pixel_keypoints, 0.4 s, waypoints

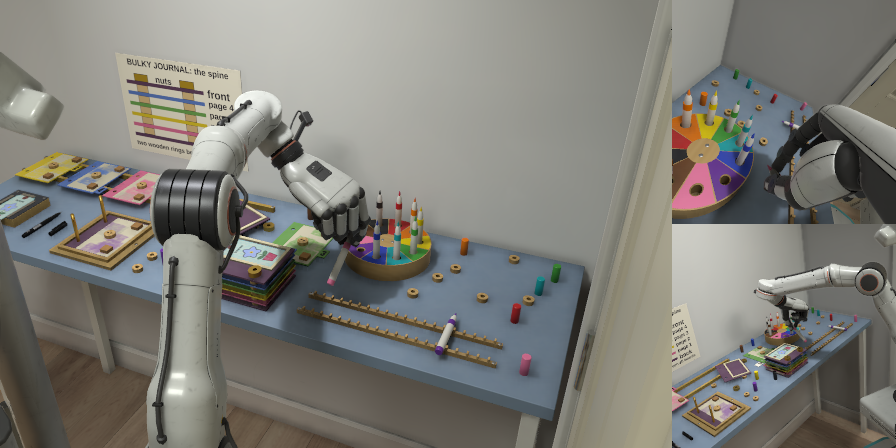R 19 30 1310, 17 81 56, 81 21 -55, 0, tips 30 53 178, 31 81 177, 8 57 91, -14 53 84, -30 53 77. Base. Camera 811, 0 -86 -52

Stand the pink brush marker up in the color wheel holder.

R482439504507486520515490518t501508498i499495498m500500500r500500499l501500500 B500500500
